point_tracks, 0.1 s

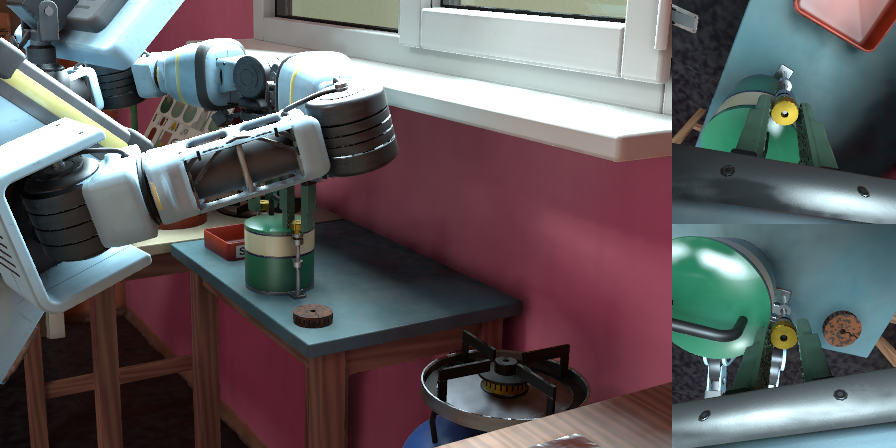R -58 -4 1489, -1 96 27, 83 15 -53, 24. L -121 -37 1609, -1 96 26, 71 -18 68, 25. Base. Camera 1255, 1 -96 -26
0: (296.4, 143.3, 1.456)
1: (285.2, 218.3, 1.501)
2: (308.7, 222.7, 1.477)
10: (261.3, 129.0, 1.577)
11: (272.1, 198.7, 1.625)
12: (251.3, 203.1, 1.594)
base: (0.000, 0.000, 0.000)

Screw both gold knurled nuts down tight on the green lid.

0: (296.4, 143.3, 1.456)
1: (286.3, 218.7, 1.499)
2: (307.5, 222.3, 1.479)
10: (261.3, 129.0, 1.577)
11: (270.4, 198.8, 1.623)
12: (253.2, 202.8, 1.595)
